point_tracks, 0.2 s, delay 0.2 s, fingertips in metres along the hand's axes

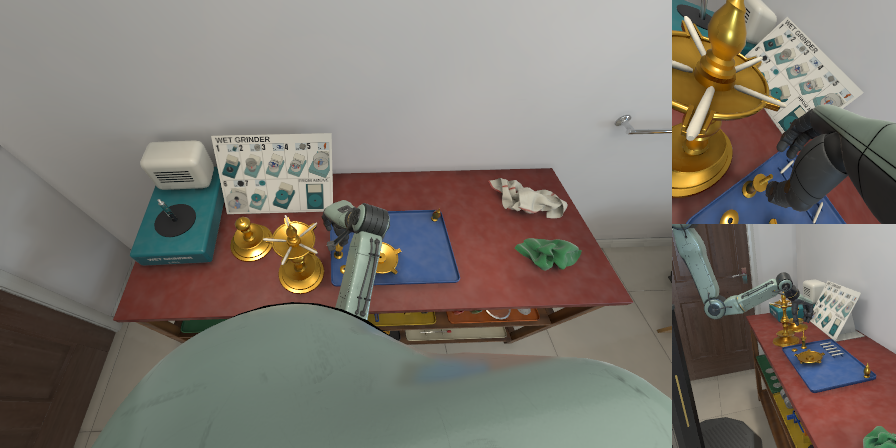R 3 31 912, -1 53 85, -47 -75 47, 48, tips 20 23 148, 31 90 150, 8 90 150, -14 48 79. Base. Head -23 57. Camera 939, 0 -55 -84
0: (336.4, 211.2, 0.810)
1: (341.0, 241.1, 0.896)
2: (330.9, 224.6, 0.928)
3 thumb: (0.020, 0.023, 0.148)
4 index: (0.031, 0.090, 0.150)
5 middle: (0.008, 0.090, 0.150)
6 ring: (-0.014, 0.048, 0.079)
base: (0.000, 0.000, 0.000)
head: (-0.410, 0.991)

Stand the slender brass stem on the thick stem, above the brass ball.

0: (336.4, 215.4, 0.831)
1: (341.9, 244.5, 0.915)
2: (331.0, 228.8, 0.947)
3 thumb: (0.020, 0.022, 0.148)
6 ring: (-0.014, 0.049, 0.080)
